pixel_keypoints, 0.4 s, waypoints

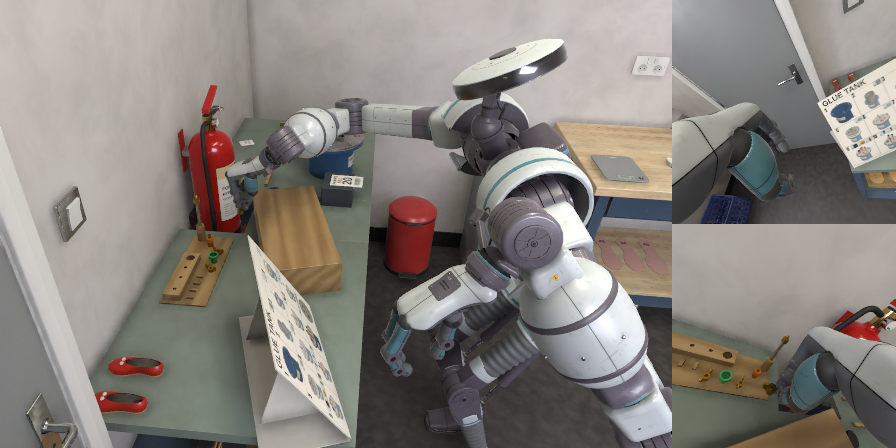R -283 -63 1579, -15 81 57, -91 -33 24, 0, tips 21 45 153, 26 63 155, 9 55 79. L 130 201 822, -3 83 56, 95 -16 28, 40, tips 21 -27 153, 30 -88 155, 6 -88 154. Base. Camera 1006, 3 -83 -56

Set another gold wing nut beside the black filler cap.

R429378529430432528423429527t502514496i500494498m500500500 L592605499600684500564699499t500501500i500500500 B500500500
